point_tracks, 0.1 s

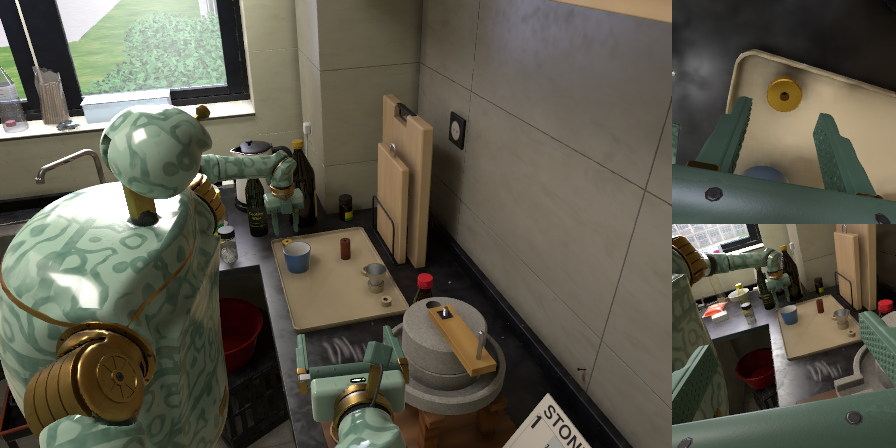R 13 162 724, -13 -42 90, 99 -8 10, 110. L -153 15 1594, 3 86 50, 95 -18 25, 49. Base. Camera 863, -3 -87 -49
0: (359.1, 403.0, 0.616)
1: (297.8, 344.5, 0.717)
2: (390.2, 334.9, 0.730)
10: (282.2, 193.0, 1.534)
11: (296.2, 226.0, 1.603)
12: (274.2, 230.0, 1.586)
base: (0.000, 0.000, 0.000)

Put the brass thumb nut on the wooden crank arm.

0: (358.9, 403.3, 0.616)
1: (297.8, 344.7, 0.717)
2: (390.4, 335.3, 0.730)
10: (282.4, 193.5, 1.535)
11: (296.3, 226.4, 1.604)
12: (274.4, 230.4, 1.587)
